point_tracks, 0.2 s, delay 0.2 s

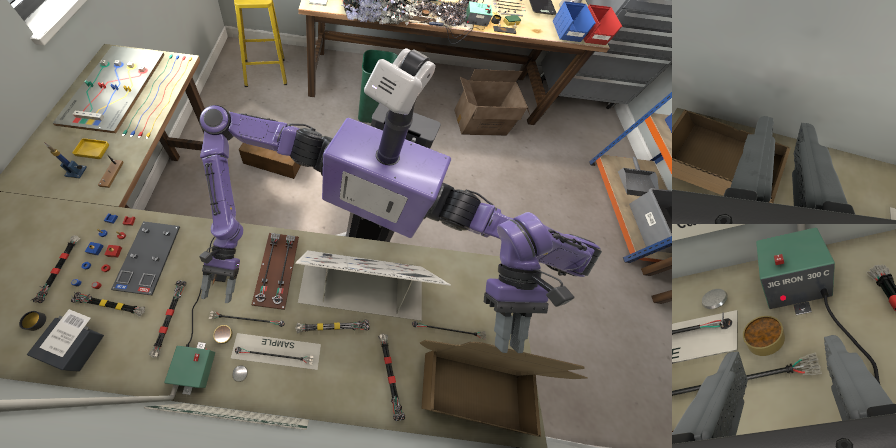R -367 222 957, -17 99 3, -99 -17 2, 63. L 334 231 600, -4 99 15, -100 -3 -4, 20. Base. Camera 1057, 6 -47 -88
0: (221.8, 256.9, 0.953)
1: (229.0, 297.6, 0.956)
2: (202.5, 292.9, 0.958)
10: (516.3, 283.0, 0.581)
11: (498.2, 342.4, 0.599)
12: (518.3, 342.8, 0.600)
base: (0.000, 0.000, 0.000)

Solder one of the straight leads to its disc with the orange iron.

0: (218.5, 222.0, 0.953)
1: (225.7, 262.7, 0.955)
2: (199.3, 258.2, 0.958)
10: (516.4, 283.3, 0.581)
11: (498.3, 342.8, 0.599)
12: (518.4, 343.2, 0.600)
